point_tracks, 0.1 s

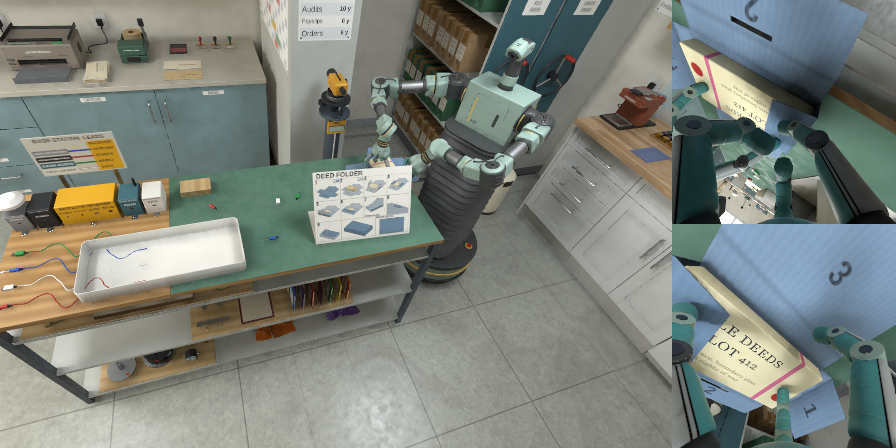R 209 -290 1802, -10 62 78, -58 -67 46, 128, tips 0 -100 137, 39 22 147, -63 35 146. L 331 -244 1760, -57 40 71, 75 60 26, 9, tips 0 0 147, 17 -9 108, -16 -10 108. Base. Camera 1162, 10 -66 -74
0: (380.6, 147.8, 1.709)
1: (385.3, 175.1, 1.768)
2: (366.9, 157.7, 1.836)
3: (0.000, -0.100, 0.137)
4: (0.039, 0.022, 0.147)
5: (-0.063, 0.035, 0.146)
10: (419.2, 161.3, 1.674)
11: (403.4, 175.9, 1.764)
12: (399.3, 172.2, 1.756)
13: (0.000, 0.000, 0.147)
14: (0.017, -0.009, 0.108)
15: (-0.016, -0.010, 0.108)
base: (0.000, 0.000, 0.000)

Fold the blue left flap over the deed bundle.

0: (380.1, 140.5, 1.702)
1: (385.2, 168.6, 1.750)
2: (366.9, 153.2, 1.827)
3: (0.000, -0.097, 0.138)
5: (-0.061, 0.034, 0.146)
10: (418.2, 163.2, 1.679)
11: (402.3, 177.4, 1.769)
12: (398.2, 173.5, 1.761)
13: (0.000, 0.001, 0.146)
